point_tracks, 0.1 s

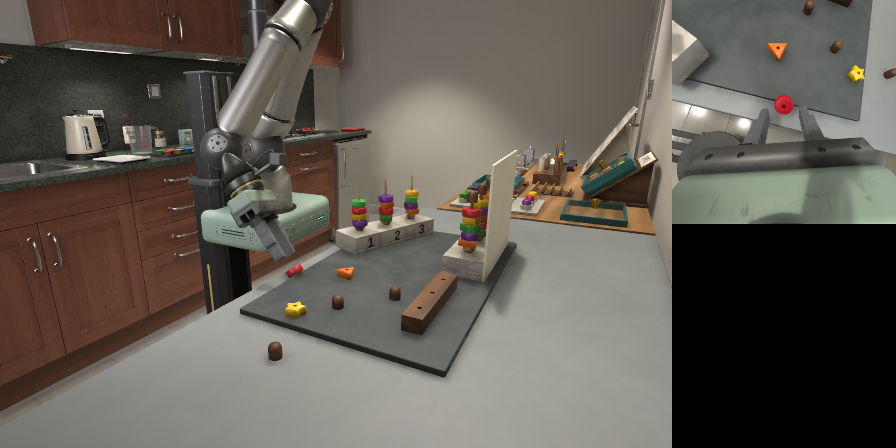R -97 50 776, 52 85 -6, -24 8 -97, 42. Base. Camera 314, -2 -96 -28
0: (248.8, 194.8, 0.784)
1: (287.8, 248.2, 0.806)
2: (275.4, 252.9, 0.746)
base: (0.000, 0.000, 0.000)

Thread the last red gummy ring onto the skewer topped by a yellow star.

0: (250.9, 203.8, 0.786)
1: (291.7, 255.7, 0.806)
2: (279.3, 260.5, 0.746)
